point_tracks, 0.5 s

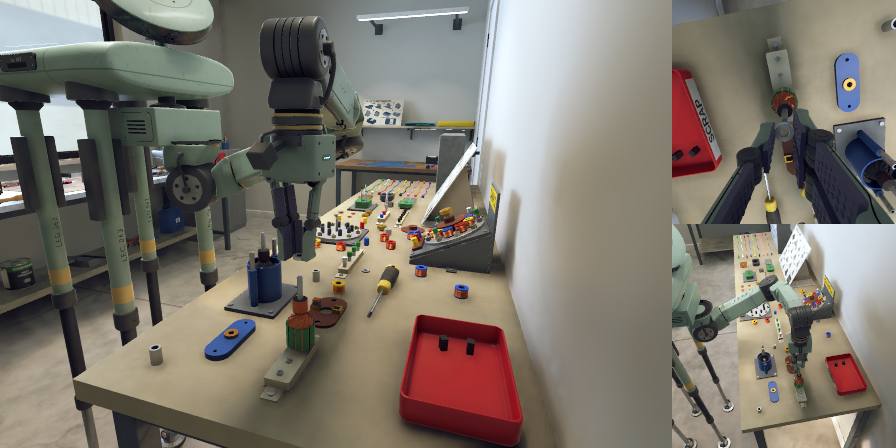R -50 29 501, -1 97 26, -88 -13 46, 16. Base. Camera 331, 1 -96 -26
0: (297.0, 155.4, 0.470)
1: (309.8, 246.7, 0.493)
2: (287.6, 242.4, 0.510)
base: (0.000, 0.000, 0.000)

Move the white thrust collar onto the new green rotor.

0: (297.5, 175.6, 0.477)
1: (308.6, 264.3, 0.501)
2: (289.4, 260.1, 0.515)
